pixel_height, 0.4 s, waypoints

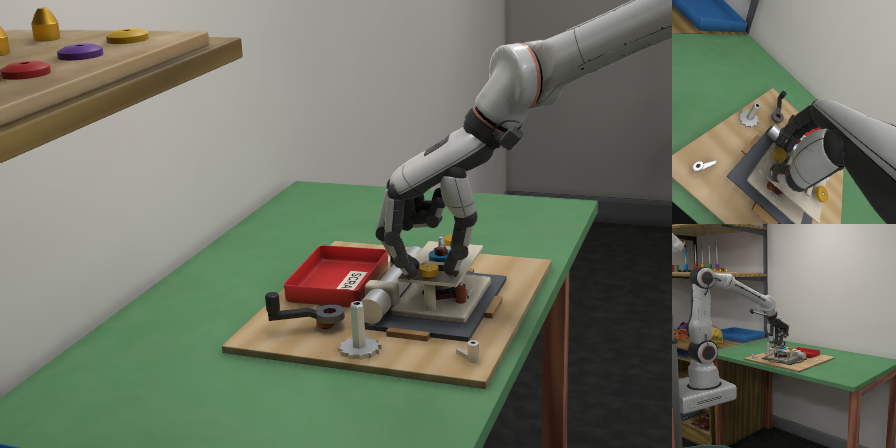R 98 556 1353, 1 100 -1, -98 1 19, 35, tips 20 38 177, 34 94 178, 9 94 178, -14 57 94, -30 56 84. Base. Camera 659, -2 34 94, 100 6 0

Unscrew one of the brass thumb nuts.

R421253108500522500499t500500500i500500500m500500500r500500499l500500500 B500500500
